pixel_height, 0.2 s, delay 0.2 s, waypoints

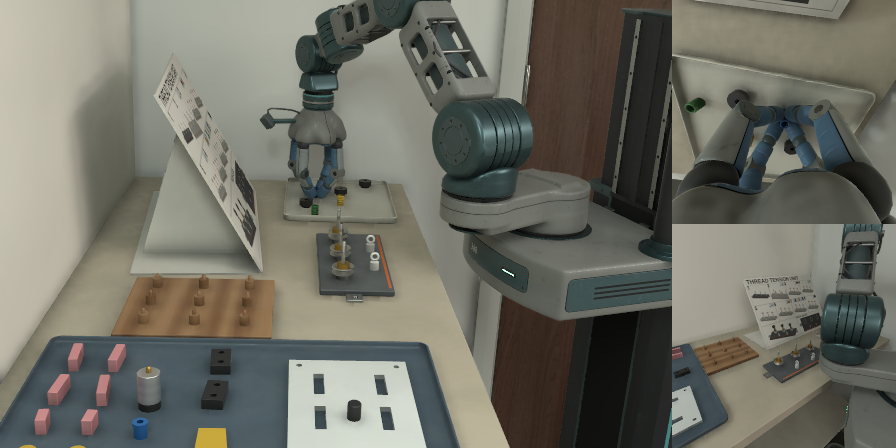R -21 481 1652, 0 100 0, 54 0 84, 9, tips 0 -13 157, 14 0 157, 0 16 158, -14 0 157. Base. Camera 504, 1 32 95, 100 -4 0

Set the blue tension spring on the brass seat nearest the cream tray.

R315184029500501500491t500506497i491500495m500489495r508500496 B500500500
